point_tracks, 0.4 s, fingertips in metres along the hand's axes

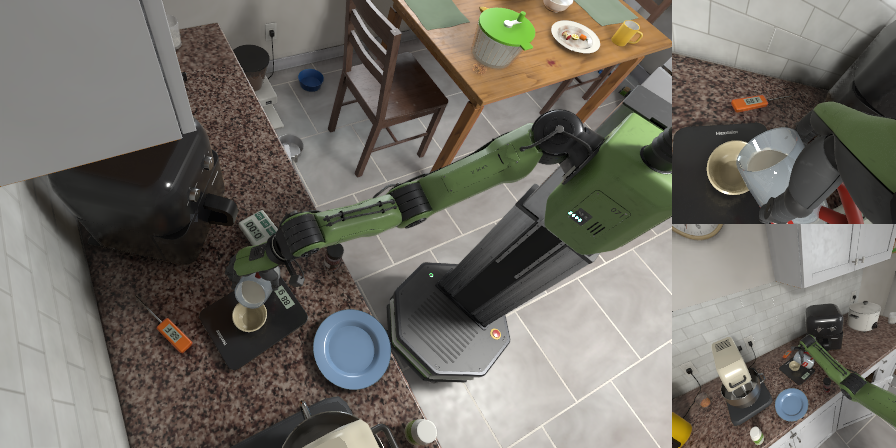R -182 137 912, -7 59 81, -100 -9 -2, 71, tips 15 4 125, 21 94 128, 5 88 126, -13 90 122. Camera 1004, 12 -48 -87
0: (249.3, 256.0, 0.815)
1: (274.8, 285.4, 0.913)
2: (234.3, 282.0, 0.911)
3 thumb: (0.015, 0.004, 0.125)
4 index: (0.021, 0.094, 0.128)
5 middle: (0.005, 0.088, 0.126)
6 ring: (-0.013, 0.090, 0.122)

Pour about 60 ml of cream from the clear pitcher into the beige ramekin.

0: (244.4, 260.1, 0.810)
1: (269.0, 282.8, 0.916)
2: (234.8, 283.9, 0.910)
3 thumb: (0.017, 0.044, 0.119)
4 index: (0.020, 0.081, 0.130)
5 middle: (0.005, 0.074, 0.124)
